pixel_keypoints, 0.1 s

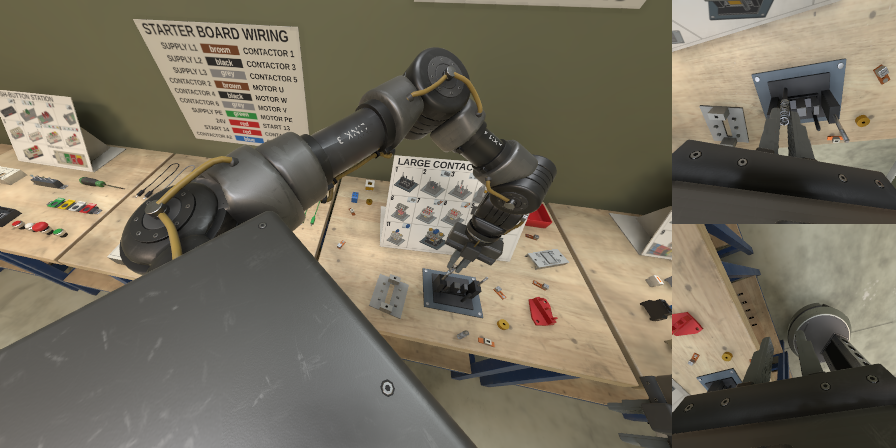R 488 335 376, 0 62 78, -26 75 -60, 30. L 326 114 612, -8 71 70, 83 44 -35, 12. Base. Head 51 51. Camera 653, 0 -62 -78

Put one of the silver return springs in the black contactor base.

R872805501 L635525535618569533610563528 B500500500
